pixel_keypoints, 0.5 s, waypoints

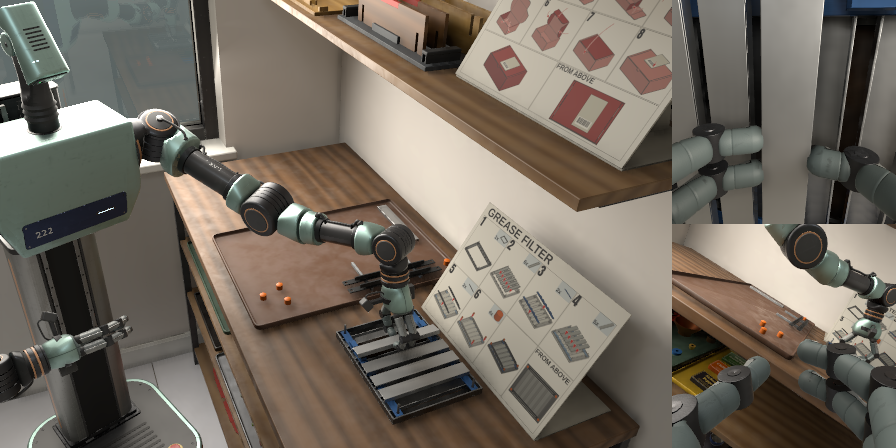R -436 206 1263, 77 -32 56, 56 -10 -82, 18, tips 0 -18 146, 12 17 147, -12 17 147. L 134 260 1365, 7 93 36, -38 -31 87, 23, tips 0 22 129, 12 -19 130, -12 -19 130. Base. Camera 974, 2 -85 -53

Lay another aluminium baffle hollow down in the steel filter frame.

R225689500282650500287651500t500501500i500500500m500500500 L558607503558675498564684508t500494498i500505498m500506498 B500500500
